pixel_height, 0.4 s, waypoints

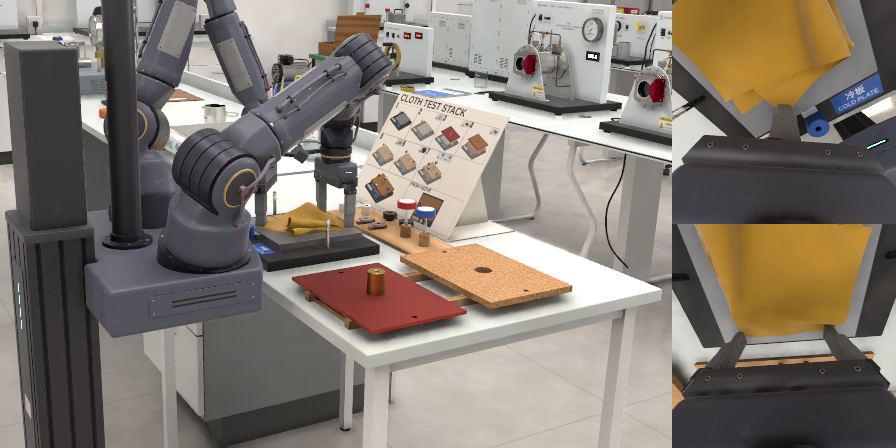R 10 542 1900, 1 100 -1, -49 1 87, 110. L -147 543 1849, 1 100 0, -16 0 -99, 0. Base. Camera 593, 1 28 96, 100 -2 0

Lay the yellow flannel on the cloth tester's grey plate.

R334215050500500500500 L260219050500503500501 B500500500
